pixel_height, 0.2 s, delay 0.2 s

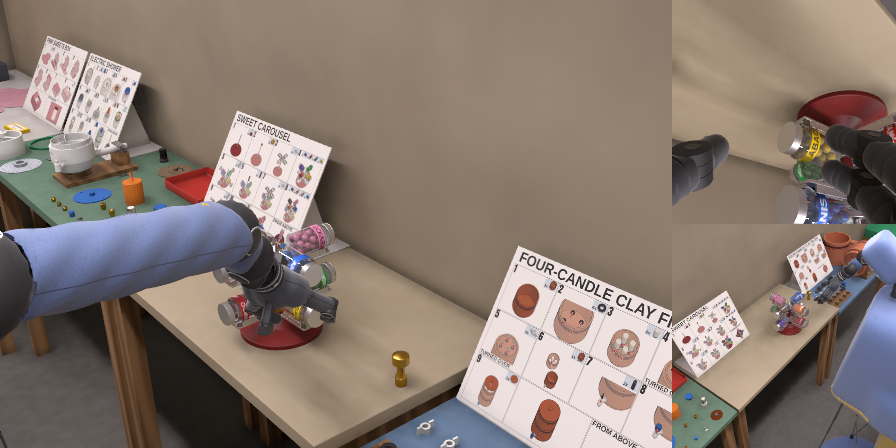R -101 744 1285, 20 74 64, -95 -1 31, 74, tips 0 -55 177, 15 41 178, -15 42 178. Base. Camera 899, -2 41 91, 100 5 0

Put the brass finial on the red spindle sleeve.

R341317143464499511474t500518500i500490500m500490500
